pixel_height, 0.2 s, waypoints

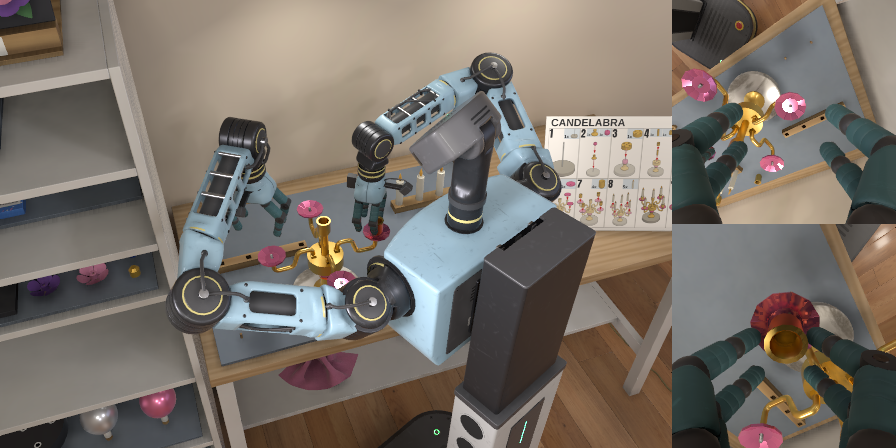R 49 1067 1163, -2 100 -1, -27 -2 -96, 35, tips 18 -26 131, 19 26 131, -19 25 131, -19 -25 131. L -175 926 1014, 3 99 10, -97 0 23, 65, tips 18 40 131, 19 -41 131, -19 -40 131, -19 40 131. Base. Camera 1285, -2 68 73, 100 3 0

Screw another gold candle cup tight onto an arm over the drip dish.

R369223218502431501499t500500500i500500500m500500500r500500500 L259220359500500500501t500500500i500499500m500500500r500500500
